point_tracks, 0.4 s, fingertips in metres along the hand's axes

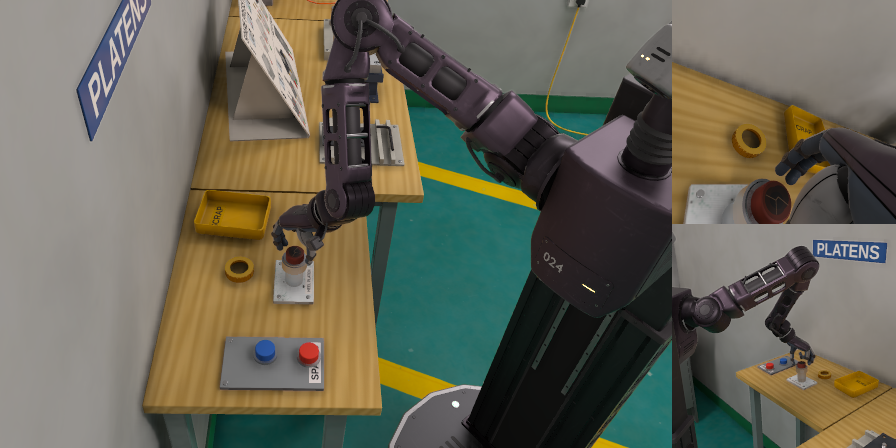R -74 48 1114, -6 71 70, -80 -45 39, 48, tips 12 8 105, 20 69 105, 6 69 106, -8 34 56, -18 33 50. Base. Camera 1758, 6 -71 -70
0: (294.9, 200.8, 1.030)
1: (308.8, 258.7, 1.101)
2: (279.7, 241.1, 1.128)
3 thumb: (0.012, 0.008, 0.105)
4 index: (0.020, 0.069, 0.105)
5 middle: (0.006, 0.069, 0.106)
6 ring: (-0.008, 0.034, 0.056)
7 little: (-0.018, 0.033, 0.050)
base: (0.000, 0.000, 0.000)

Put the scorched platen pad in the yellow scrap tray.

0: (295.1, 203.0, 1.033)
1: (307.2, 259.7, 1.105)
2: (281.2, 243.9, 1.129)
3 thumb: (0.013, 0.010, 0.104)
4 index: (0.020, 0.068, 0.105)
5 middle: (0.005, 0.068, 0.105)
